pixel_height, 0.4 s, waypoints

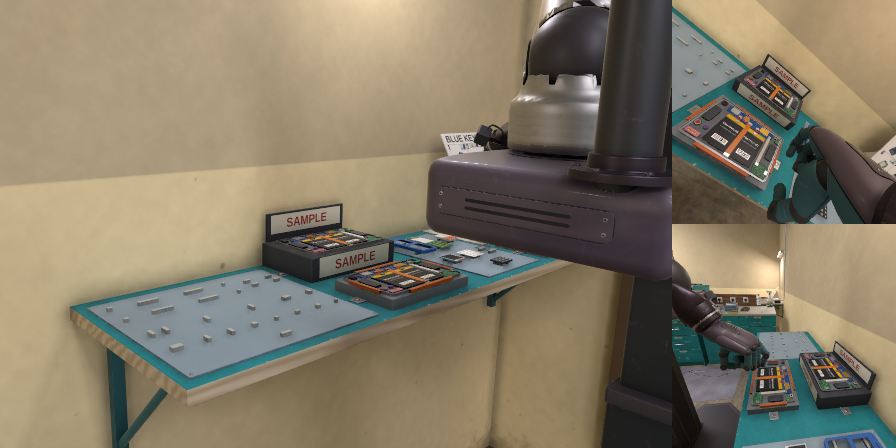R 243 229 1107, 0 100 0, -68 0 73, 25, tips 16 19 106, 17 74 108, 7 43 74, -10 40 66, -22 39 60. Base. Camera 355, 1 21 98, 100 -3 0

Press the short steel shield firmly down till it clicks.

done
